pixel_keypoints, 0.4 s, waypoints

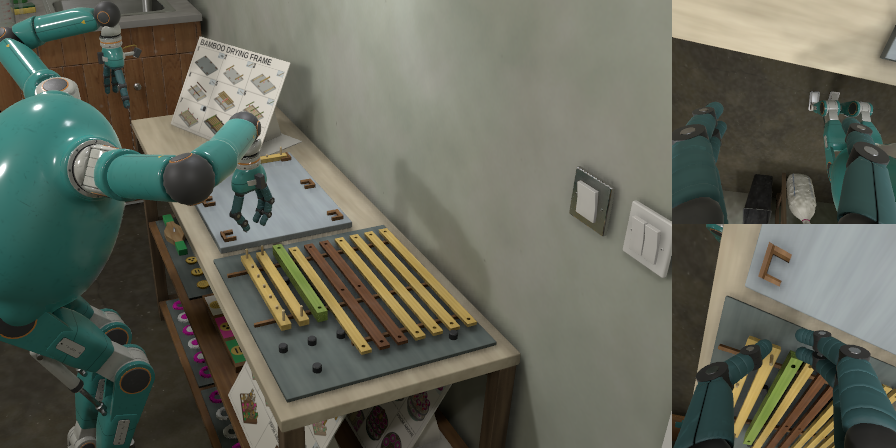R -192 -6 1801, 3 86 51, 65 -41 64, 25, tips 0 -22 145, 12 20 147, -12 21 146. L -631 -373 2264, 0 87 48, 51 42 -75, 126, tips 0 75 145, 12 -74 147, -12 -74 147. Base. Camera 958, 0 -88 -48

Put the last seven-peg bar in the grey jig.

R420482418415559423434550417t500500500i500500500m500499500 L278247500291319500276297500 B500500500
